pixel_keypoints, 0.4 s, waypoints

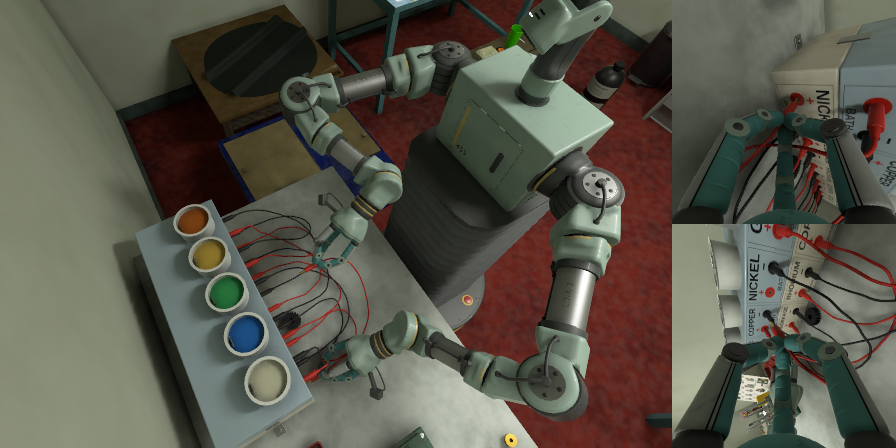R -40 87 874, -63 76 16, 60 35 72, 2, tips 0 -8 145, 9 3 146, -9 3 146. L -26 356 880, -79 51 33, -35 5 -94, 2, tips 0 8 145, 9 -4 146, -9 -4 146. Base. Camera 1788, 2 -48 -88

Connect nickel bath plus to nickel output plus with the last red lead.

R514497500480552502484555497t500502499i495499498m505499498 L529689512485722502488719495t500498499i495502497m506502497 B501500499
